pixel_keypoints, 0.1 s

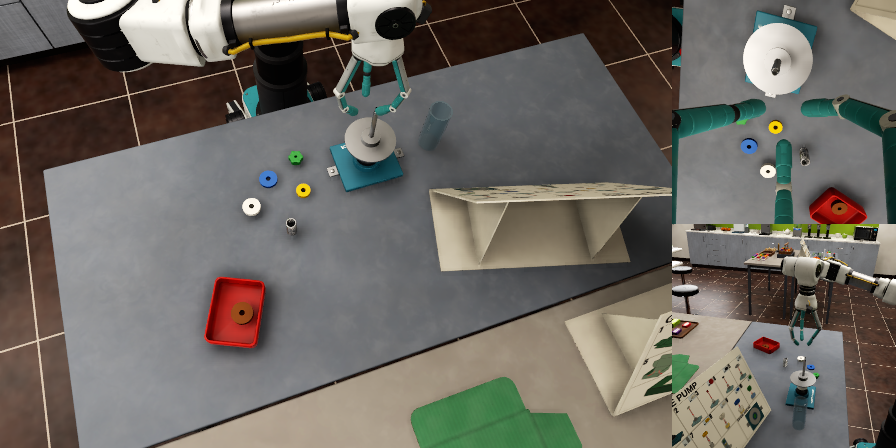R 55 -215 854, -4 37 93, 4 93 -37, 37, tips 0 -25 199, 21 12 199, -22 13 199. Base. Camera 1791, 4 -37 -93

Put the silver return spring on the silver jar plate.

R508288476504331481505376478t500498501i503501501m499501501 B500500500
